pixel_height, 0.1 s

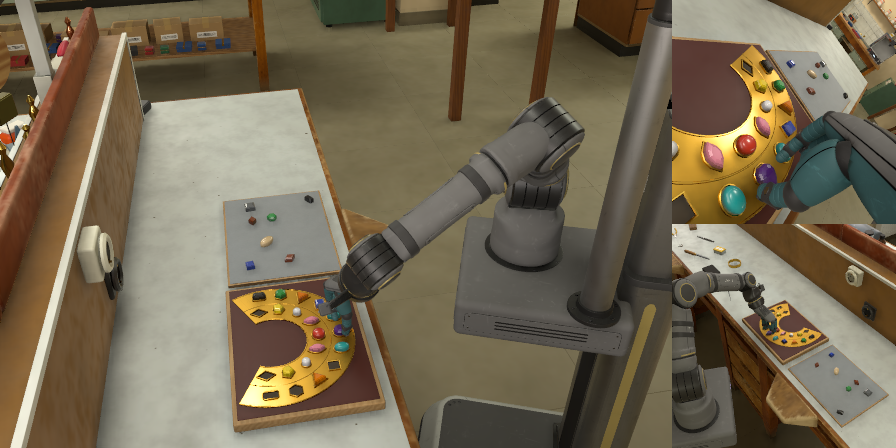R -13 768 818, 2 100 -3, -42 4 91, 17, tips 13 19 105, 13 59 106, 6 38 56. Base. Camera 808, -1 57 82, 100 3 0

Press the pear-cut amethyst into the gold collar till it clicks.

R346323047493500498501t500500500i500501499m500499505 B500500500
